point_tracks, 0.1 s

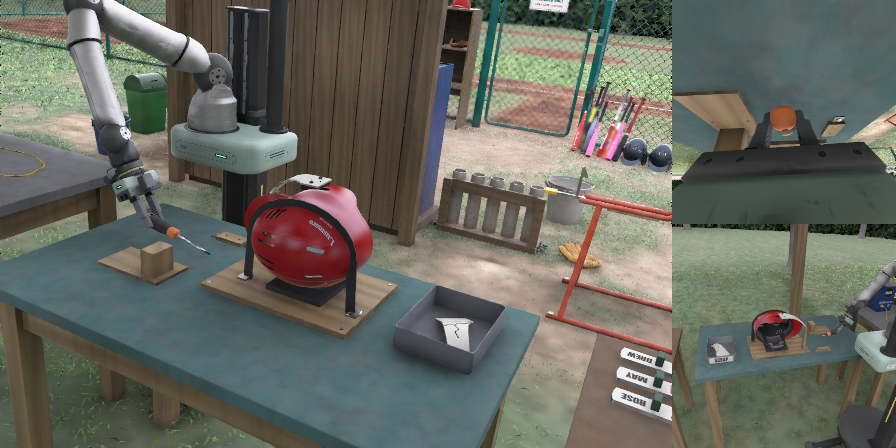R -456 -7 1554, 40 91 9, 44 -27 85, 32. Base. Camera 656, 8 -93 -37
0: (132.4, 176.1, 1.544)
1: (145.6, 223.1, 1.532)
2: (159.9, 217.5, 1.576)
base: (0.000, 0.000, 0.000)

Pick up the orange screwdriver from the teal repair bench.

0: (138.4, 158.3, 1.511)
1: (149.3, 206.7, 1.524)
2: (154.6, 204.8, 1.542)
